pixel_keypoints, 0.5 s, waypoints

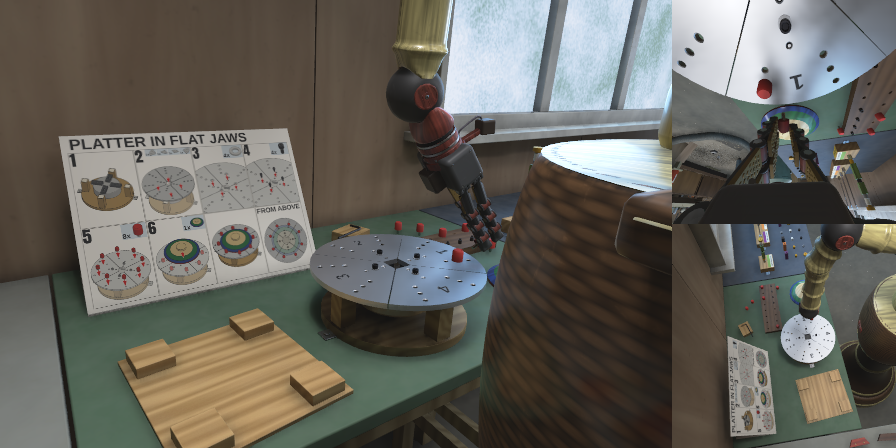R 253 15 781, 50 73 46, -35 -31 88, 17. Camera 1202, 3 -95 -32

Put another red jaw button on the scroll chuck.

R618440504651525506639515500
